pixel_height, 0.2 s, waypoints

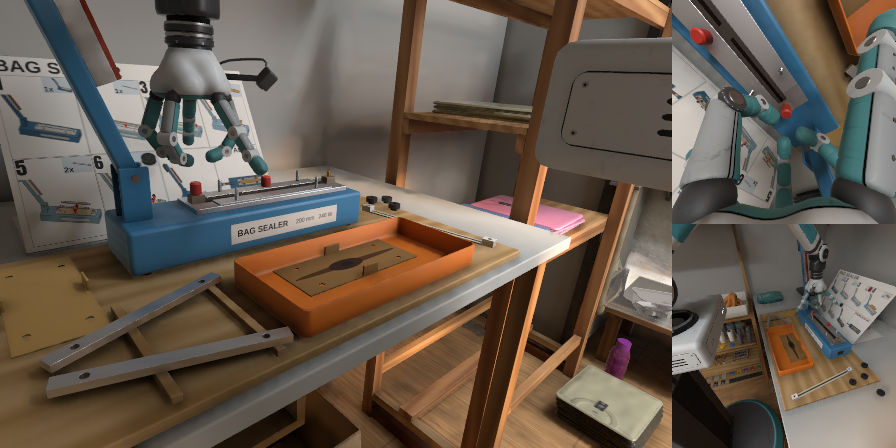R -189 124 575, 0 100 0, -75 0 -66, 28, tips 0 -22 133, 110 -36 132, 13 18 132, -13 18 132, -113 -37 129. Base. Camera 264, 2 33 94, 100 -6 0

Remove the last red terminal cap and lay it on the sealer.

R193163138500500500501t500499500i503499497m500500500r499500500l499500500 B500500500
